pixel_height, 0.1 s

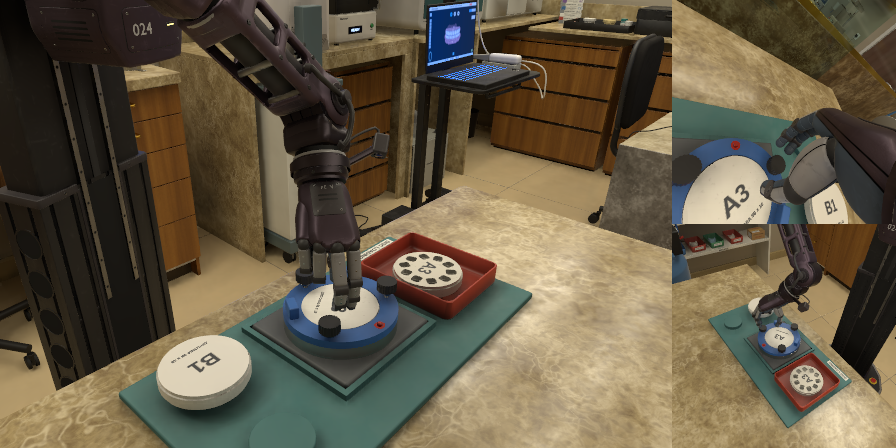R 4 329 497, -1 100 0, 18 1 -98, 40, tips 13 13 105, 20 65 106, 5 65 105, -8 34 55, -18 33 50. Base. Camera 427, 0 45 89, 100 0 0

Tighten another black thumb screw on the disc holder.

R352278100500465500499t500500500i500501500m500500500r500500500l500500500 B500500500
